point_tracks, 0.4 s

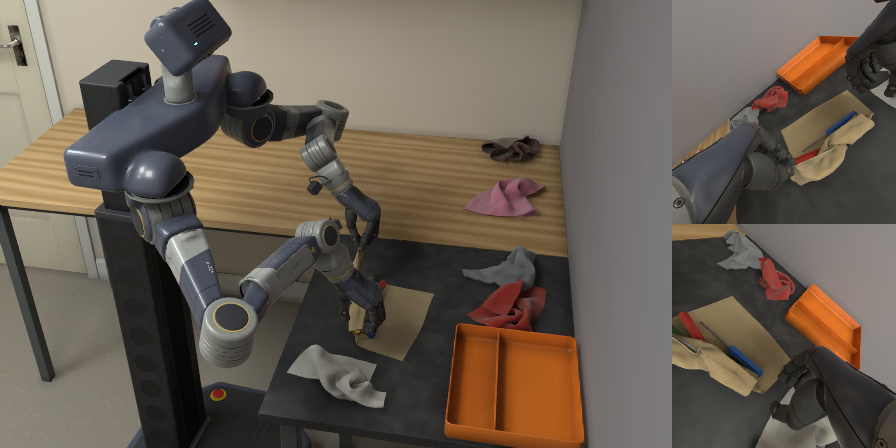R 47 201 1630, -15 79 59, 98 19 -1, 31, tips 15 24 124, 21 70 126, 4 70 125, -13 69 122, -27 72 110. L 60 47 1793, -1 88 47, -94 -17 29, 0, tips 16 -42 125, 24 -51 126, 4 -46 125, -13 -47 122, -27 -49 109. Base. Camera 1129, -1 -84 -54
0: (366.4, 275.0, 1.559)
1: (345.2, 314.9, 1.630)
2: (368.5, 319.3, 1.630)
3: (0.015, 0.024, 0.124)
4: (0.021, 0.070, 0.126)
5: (0.004, 0.070, 0.125)
6: (-0.013, 0.069, 0.122)
7: (-0.027, 0.072, 0.110)
10: (361.9, 197.0, 1.737)
11: (356.2, 242.1, 1.796)
12: (364.3, 243.6, 1.790)
13: (0.016, -0.042, 0.125)
14: (0.024, -0.051, 0.126)
15: (0.004, -0.046, 0.125)
16: (-0.013, -0.047, 0.122)
17: (-0.027, -0.049, 0.109)
base: (0.000, 0.000, 0.000)

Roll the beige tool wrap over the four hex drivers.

0: (367.1, 274.8, 1.559)
1: (345.8, 314.7, 1.630)
2: (369.1, 319.1, 1.630)
6: (-0.013, 0.070, 0.122)
10: (361.0, 195.9, 1.737)
11: (355.3, 241.0, 1.796)
12: (363.4, 242.5, 1.790)
13: (0.017, -0.064, 0.115)
14: (0.020, -0.036, 0.120)
15: (0.005, -0.041, 0.123)
